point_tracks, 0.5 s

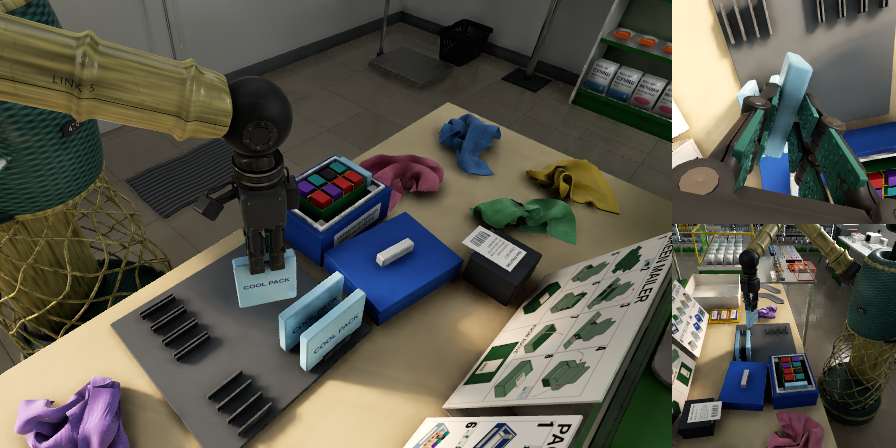R -106 45 666, -6 72 69, -28 -67 68, 20. Base. Camera 756, 6 -72 -69
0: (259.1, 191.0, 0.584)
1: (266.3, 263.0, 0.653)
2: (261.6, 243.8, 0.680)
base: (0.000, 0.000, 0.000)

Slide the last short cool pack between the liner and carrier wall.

0: (280.2, 138.1, 0.670)
1: (280.0, 204.5, 0.743)
2: (284.4, 193.1, 0.764)
